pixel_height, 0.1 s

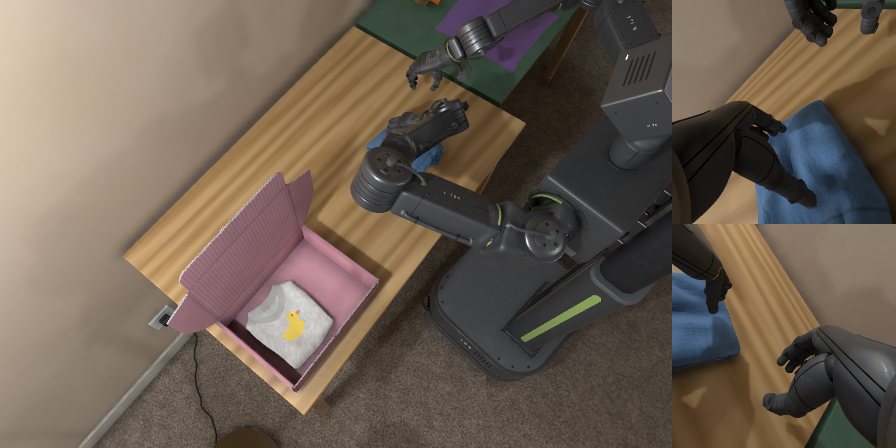R 191 1028 836, 2 100 0, -97 2 23, 36, tips 13 15 104, 18 63 105, 3 64 105, -11 64 102, -23 66 92. L 149 1065 704, 0 100 0, 78 0 -63, 77, tips 13 6 105, 17 -81 107, 3 -85 105, -11 -85 102, -24 -85 87. Base. Camera 1116, -4 92 40, 100 4 0

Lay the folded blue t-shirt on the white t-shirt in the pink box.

R419089085499503498500t500500500i500500500m500500500r500500500l500500500 L406134060498509499494t500497500i500497499m500503500r500504500l500502501 B500500500
